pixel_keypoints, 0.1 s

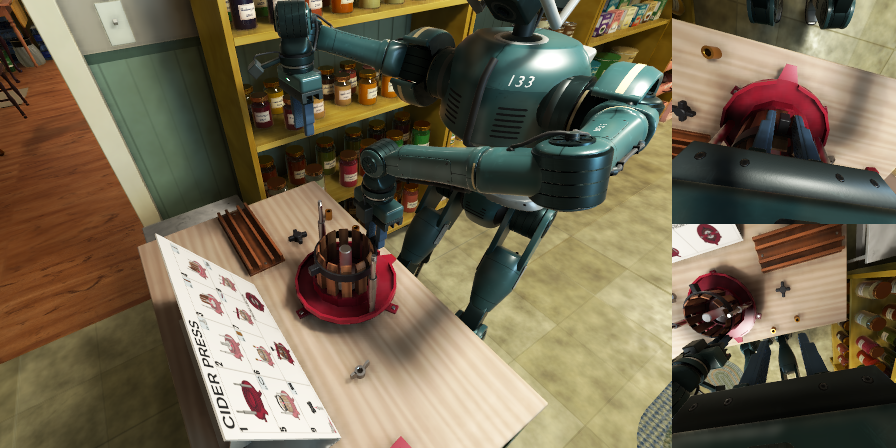R -72 -220 775, 4 75 66, -52 -55 65, 40. L 89 34 786, 3 75 66, 53 55 -65, 24. Base. Camera 1438, -4 -75 -66

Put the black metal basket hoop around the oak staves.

R461269500474361497460344503 L541457501545530497531512503 B500500500
